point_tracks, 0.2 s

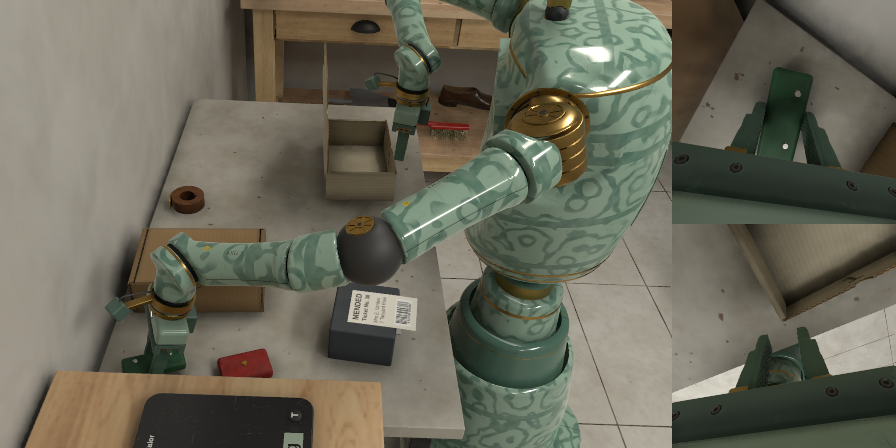R 138 -158 1438, -9 77 64, 21 -61 76, 30. L -297 223 1105, -34 79 52, -33 -61 72, 41. Base. Camera 911, 5 -78 -63
0: (409.2, 98.9, 1.361)
1: (398.3, 155.0, 1.418)
2: (401.6, 142.6, 1.457)
10: (168.2, 306.0, 1.043)
11: (150.4, 345.5, 1.127)
12: (155.5, 373.7, 1.083)
base: (0.000, 0.000, 0.000)

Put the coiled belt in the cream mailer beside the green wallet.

0: (409.3, 98.8, 1.361)
1: (398.4, 155.0, 1.418)
2: (401.7, 142.6, 1.457)
10: (173.0, 290.0, 1.025)
11: (154.9, 332.7, 1.107)
12: (159.7, 358.0, 1.067)
